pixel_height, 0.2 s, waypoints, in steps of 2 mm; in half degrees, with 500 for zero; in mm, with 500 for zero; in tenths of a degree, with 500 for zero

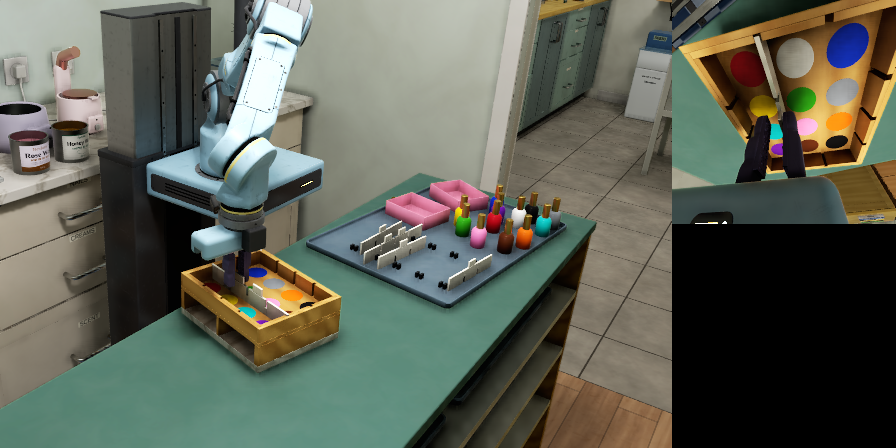R -109 553 1016, 0 100 1, 74 -1 68, 15. Base. Camera 1524, 3 41 91, 100 -7 0

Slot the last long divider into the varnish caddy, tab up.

R244257498500501500500
